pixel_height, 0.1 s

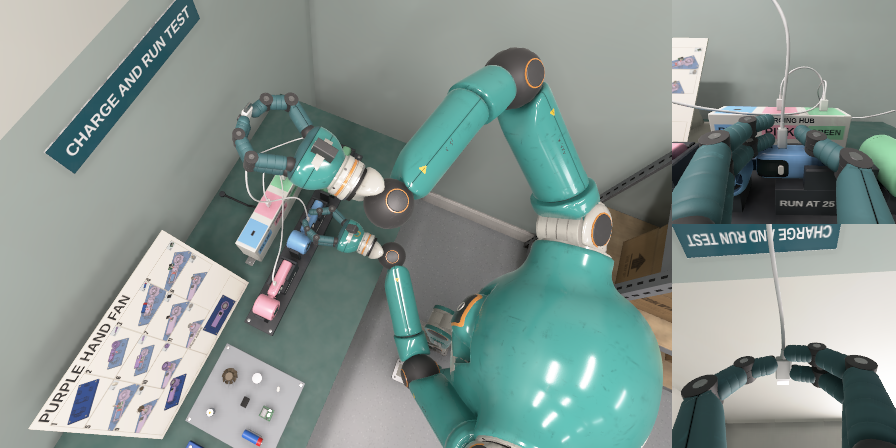R -122 405 303, -86 -31 41, -43 0 -90, 8, tips 0 -15 129, 12 8 130, -12 12 130. L -61 904 347, -91 -4 42, 42 4 91, 21, tips 0 20 145, 12 -18 147, -12 -17 146. Base. Camera 1012, 1 94 35, 100 -1 0

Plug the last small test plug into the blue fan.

R241115605500500500492t500509495i500494497m500492496 L310219108500500499510t500503500i500497500m500491501 B500500500
